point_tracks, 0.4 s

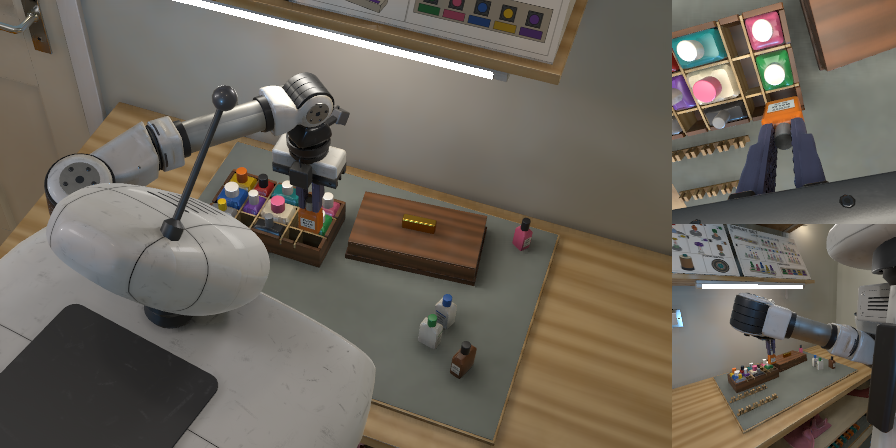R -43 -37 1572, 0 67 74, 93 28 -25, 14. Base. Camera 1303, 1 -66 -75
0: (307.9, 149.1, 1.483)
1: (300.2, 198.2, 1.576)
2: (318.8, 203.7, 1.568)
base: (0.000, 0.000, 0.000)

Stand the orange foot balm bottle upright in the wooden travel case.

0: (307.9, 157.2, 1.495)
1: (303.5, 206.3, 1.588)
2: (314.4, 209.6, 1.583)
